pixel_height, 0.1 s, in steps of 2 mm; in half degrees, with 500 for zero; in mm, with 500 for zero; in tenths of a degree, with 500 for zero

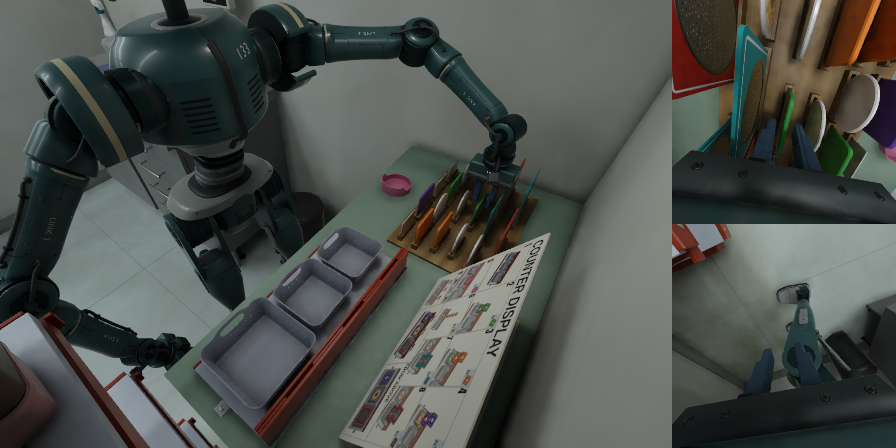R -446 944 404, 23 91 34, -72 -8 69, 30. L 377 601 671, 0 100 0, -79 1 61, 24. Base. Camera 1509, -2 71 70, 100 3 0

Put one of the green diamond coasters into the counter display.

R194354283 L481199454500500500476
